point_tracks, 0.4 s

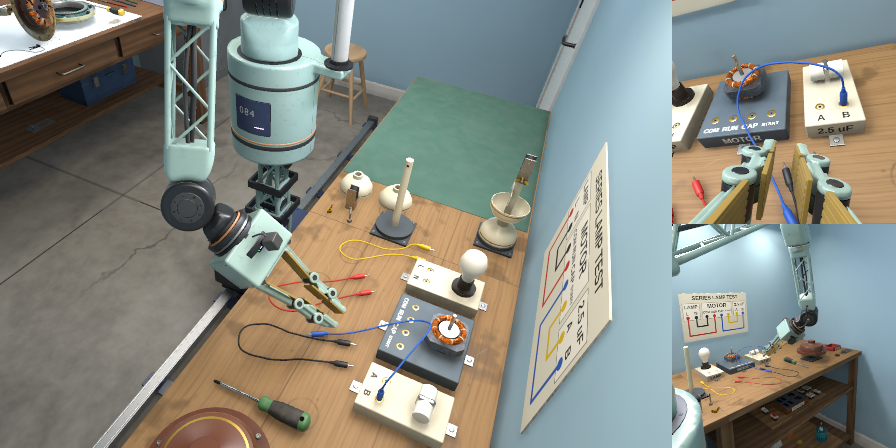R -13 171 909, 69 62 37, -46 77 -44, 20. Base. Camera 840, 10 -75 -66
0: (283.3, 275.1, 0.865)
1: (333.0, 302.2, 0.918)
2: (323.4, 319.7, 0.900)
base: (0.000, 0.000, 0.000)

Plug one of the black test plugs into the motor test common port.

0: (283.2, 280.6, 0.885)
1: (330.7, 305.0, 0.944)
2: (327.3, 321.2, 0.915)
